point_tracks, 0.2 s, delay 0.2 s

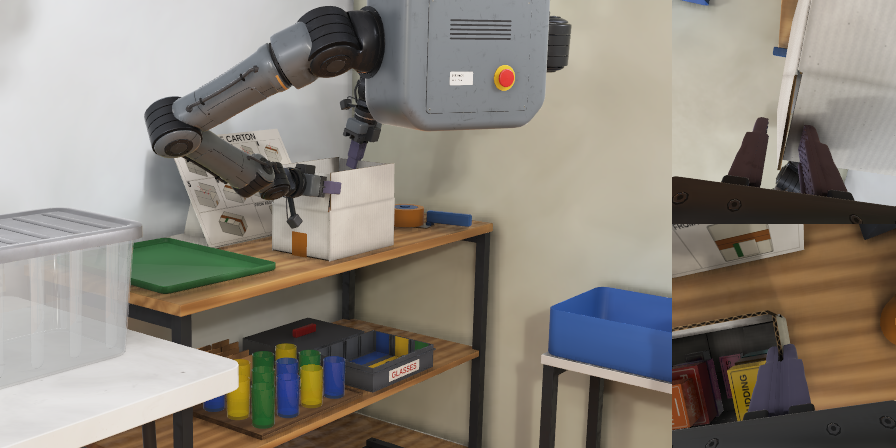R 46 -160 2732, -25 89 37, 63 -14 76, 3. L -16 -87 2450, 61 4 79, -78 -13 61, 32. Base. Camera 551, 1 -98 -19
0: (364.3, 119.5, 2.687)
1: (349.8, 162.4, 2.723)
2: (355.1, 161.6, 2.741)
10: (295.9, 182.7, 2.355)
11: (319.8, 185.0, 2.466)
12: (336.9, 187.3, 2.434)
base: (0.000, 0.000, 0.000)

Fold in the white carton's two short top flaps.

0: (364.3, 119.5, 2.687)
1: (350.1, 162.3, 2.724)
2: (354.8, 161.6, 2.739)
10: (306.2, 184.8, 2.384)
11: (329.3, 187.0, 2.495)
12: (346.5, 189.3, 2.463)
